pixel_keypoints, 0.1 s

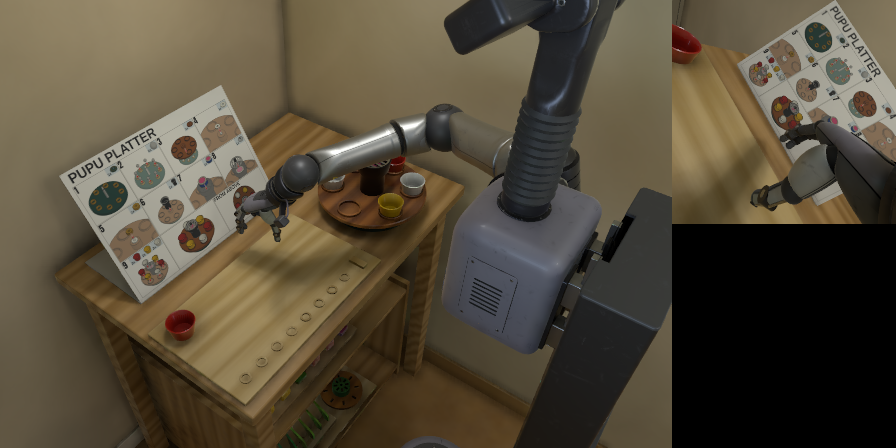R -160 17 1271, 0 73 68, -92 -26 28, 68, tips 12 -1 104, 20 79 105, 5 80 105, -9 34 56. Base. Camera 975, 0 -73 -68

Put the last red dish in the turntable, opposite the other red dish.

R392479464421551468378539464t500500500i500500500m500500500r500500499 B500500500
